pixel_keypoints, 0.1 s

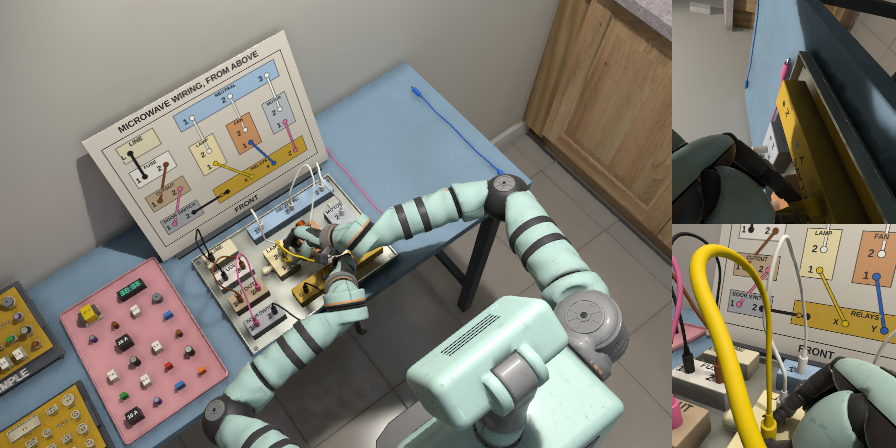R -100 75 1370, -49 68 54, -55 -73 41, 6, tips 14 26 104, 15 53 106, 6 37 55. L -13 101 1350, -49 12 86, -46 80 -37, 2, tips 14 -28 104, 15 -47 106, 5 -38 52. Base. Camera 1289, -6 -47 -88

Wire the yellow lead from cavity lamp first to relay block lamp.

R479494499455556500450545498t499501500i499500500m500500503 L522565502491574503495566501t506486495i501515494m500500500 B500500500
